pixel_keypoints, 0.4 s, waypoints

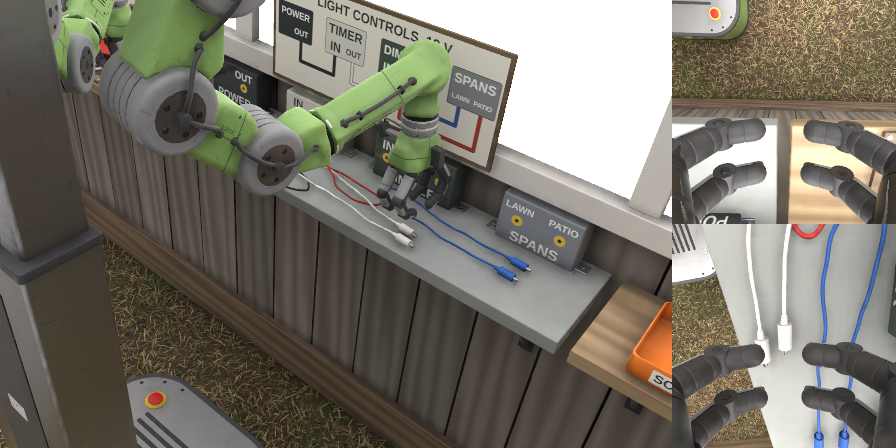R 131 -26 1194, -1 83 56, 74 -37 56, 25, tips 18 -21 130, 18 21 130, -18 21 130, -18 -21 130. L -448 -316 1457, -7 79 61, -76 -44 47, 25, tips 18 21 131, 18 -21 131, -18 -21 131, -18 21 131. Base. Camera 760, 7 -79 -61

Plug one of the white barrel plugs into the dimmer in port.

R566406544554499543570487540t500500500i500500500m500500500r500500500 L279191500279267501294280499t500500500i500500500m500500500r500500500 B500500500
